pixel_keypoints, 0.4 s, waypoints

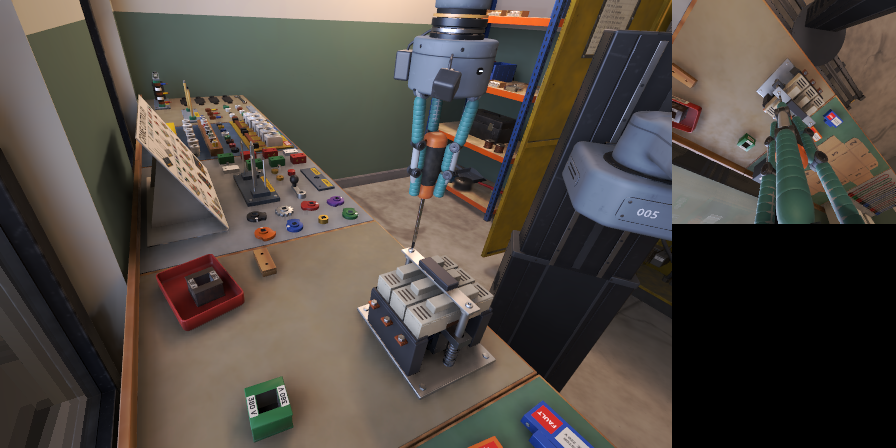R 141 -62 511, -3 84 55, 91 -20 36, 28. Base. Camera 1345, 4 -84 -54

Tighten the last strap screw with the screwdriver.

R607319498590446487590430515 B500500500
